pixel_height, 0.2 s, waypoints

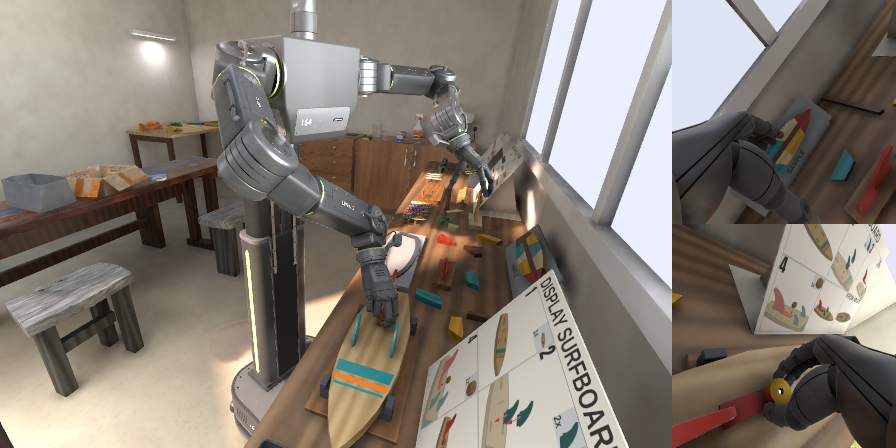R 109 449 568, 0 100 0, 28 0 -96, 24, tips 13 20 105, 20 57 105, 6 57 105, -8 33 56, -18 33 50. L 369 256 872, -1 100 0, -76 -1 65, 81, tips 13 10 103, 18 -89 104, 3 -90 105, -11 -90 102, -24 -88 86. Base. Camera 517, 1 39 92, 100 -2 0

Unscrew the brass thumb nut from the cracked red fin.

R382315068500500500483t500501500i500495500m500498499r500500500l501500499 L467189260500500500500 B500500500
